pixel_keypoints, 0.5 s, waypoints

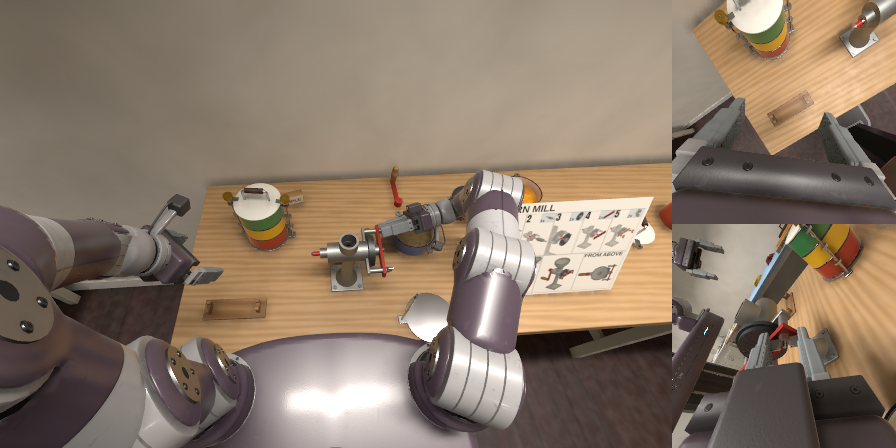R 134 16 822, -96 28 1, -5 -21 98, 35. L -276 66 583, 10 16 98, 76 62 -18, 94. Base. Head -3 56. Camera 860, 0 -56 -83

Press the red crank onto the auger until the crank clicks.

R587489499550511490545504506 L319542500381576500342520500
